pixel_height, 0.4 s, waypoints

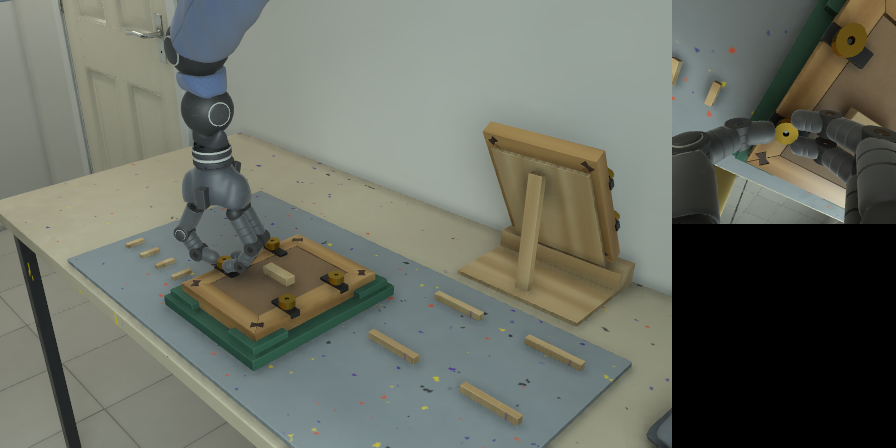R -192 552 975, 0 100 0, 95 0 -32, 14, tips 0 -20 158, 15 16 160, -15 17 160. Base. Camera 614, -1 44 90, 100 1 0

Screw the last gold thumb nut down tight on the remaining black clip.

R224263061500592500486t500505498i500498499m500495498 B500500500
